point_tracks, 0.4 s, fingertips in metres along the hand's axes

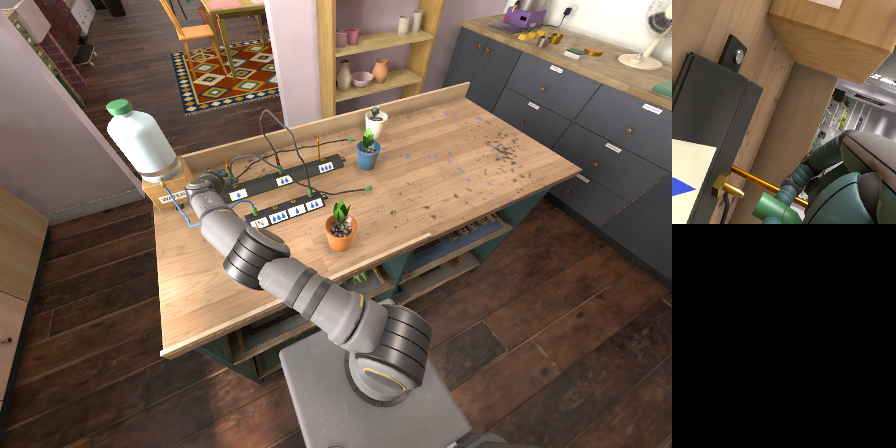R -334 -156 835, 48 -26 84, -83 -44 34, 4, tips 16 26 91, 16 46 92, 5 38 53. Base. Head -25 52. Camera 631, 0 -61 -79
0: (197.8, 179.4, 0.735)
1: (234.6, 176.3, 0.831)
2: (229.5, 173.6, 0.839)
3 thumb: (0.016, 0.026, 0.091)
4 index: (0.016, 0.046, 0.092)
5 middle: (0.005, 0.038, 0.053)
base: (0.000, 0.000, 0.000)
head: (-0.438, 0.909)

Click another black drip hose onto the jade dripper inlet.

0: (198.4, 180.1, 0.738)
1: (234.7, 176.7, 0.835)
2: (230.4, 174.4, 0.842)
3 thumb: (0.017, 0.038, 0.085)
4 index: (0.018, 0.034, 0.085)
